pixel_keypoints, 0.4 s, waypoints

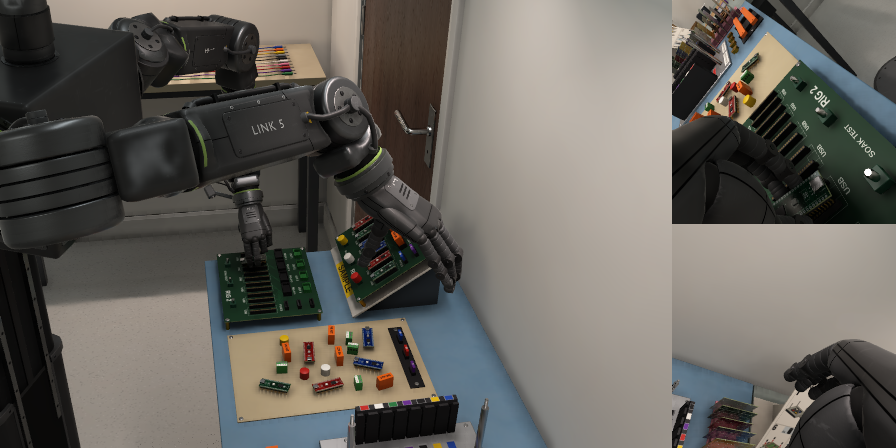R 80 48 893, -3 84 54, 97 16 -19, 81, tips 13 -10 103, 18 89 104, 3 90 105, -11 90 102, -24 88 86. L -177 74 1690, 8 84 54, -22 -52 83, 17, tips 13 -22 105, 20 -51 106, 5 -53 105, -8 -35 50, -18 -34 45. Base. Camera 1020, 3 -84 -54

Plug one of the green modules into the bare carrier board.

R579423500526551500614573500 L410482502417548498418557506t501493499i499504499m500503499r500500500l500500500 B500500500
